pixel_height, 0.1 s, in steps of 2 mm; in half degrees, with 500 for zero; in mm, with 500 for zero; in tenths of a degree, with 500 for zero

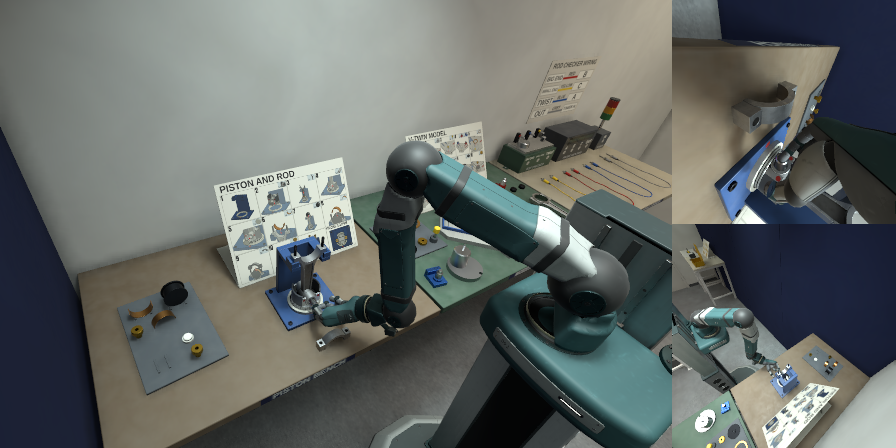R 50 804 689, -34 45 83, -87 18 -45, 20, tips 15 22 124, 15 71 125, 7 43 74. Base. Camera 856, 6 61 79, 99 -10 0

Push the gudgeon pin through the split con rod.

R321299026500501500501t500499500i500500500m500500500 B500500500
